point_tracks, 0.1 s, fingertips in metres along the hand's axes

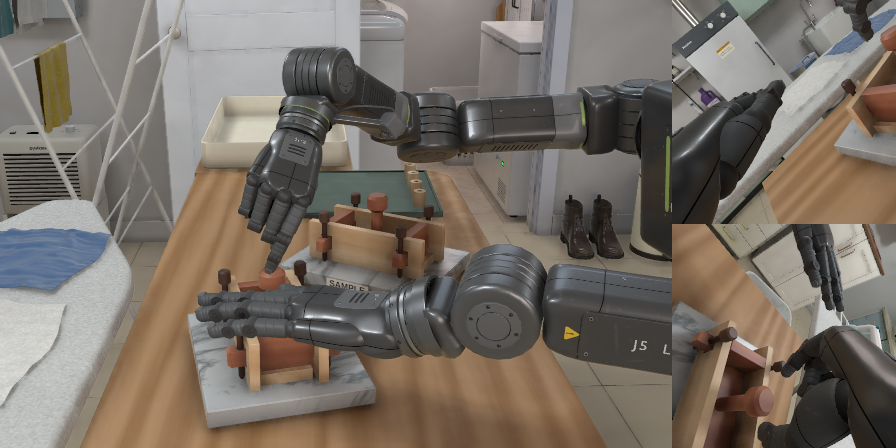R -71 32 934, -32 90 29, -2 30 -95, 32, tips 15 14 125, 15 79 126, 6 43 74, -10 41 66, -21 39 59. L -38 143 750, -45 76 48, 81 57 -14, 29, tips 55 -104 74, 26 -141 101, 4 -155 100, -17 -145 97, -40 -123 85. Base. Camera 506, 0 -94 -35
0: (306.3, 155.3, 0.899)
1: (276.3, 243.6, 0.959)
2: (272.0, 258.7, 0.910)
3 thumb: (0.015, 0.014, 0.125)
4 index: (0.015, 0.079, 0.126)
5 middle: (0.006, 0.043, 0.074)
6 ring: (-0.010, 0.041, 0.066)
7 little: (-0.021, 0.039, 0.059)
10: (353.6, 283.8, 0.693)
11: (315.8, 392.5, 0.747)
12: (273.3, 361.1, 0.753)
13 thumb: (0.055, -0.104, 0.074)
14 index: (0.026, -0.141, 0.101)
15 middle: (0.004, -0.155, 0.100)
16 ring: (-0.017, -0.145, 0.097)
17 little: (-0.040, -0.123, 0.085)
base: (0.000, 0.000, 0.000)

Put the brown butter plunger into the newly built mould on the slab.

0: (311.7, 116.3, 0.891)
1: (281.2, 207.8, 0.951)
2: (277.1, 221.2, 0.901)
4 index: (0.015, 0.080, 0.126)
10: (353.9, 283.9, 0.693)
11: (316.2, 392.7, 0.746)
12: (273.3, 361.1, 0.753)
14 index: (0.026, -0.143, 0.097)
15 middle: (0.004, -0.156, 0.100)
17 little: (-0.040, -0.122, 0.086)
